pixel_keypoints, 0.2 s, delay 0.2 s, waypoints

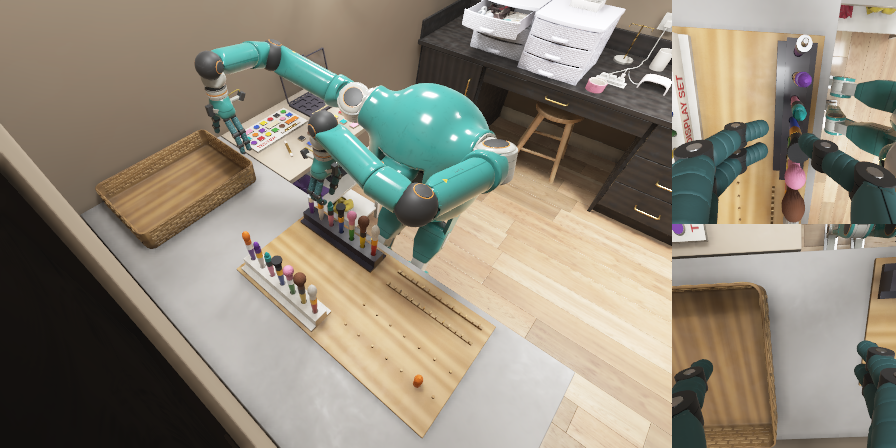R -332 -271 1140, 2 64 77, 74 51 -45, 126, tips 0 -75 146, 12 74 147, -12 74 147. L -27 -86 1050, 2 64 77, 67 -58 47, 27, tips 0 22 145, 12 -22 146, -12 -22 146. Base. Camera 955, -2 -64 -76

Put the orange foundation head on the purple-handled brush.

R384320500381357500409385500i500500500m500500500 L504446452511484458498501453t500502501i500500501m500500501 B500500500
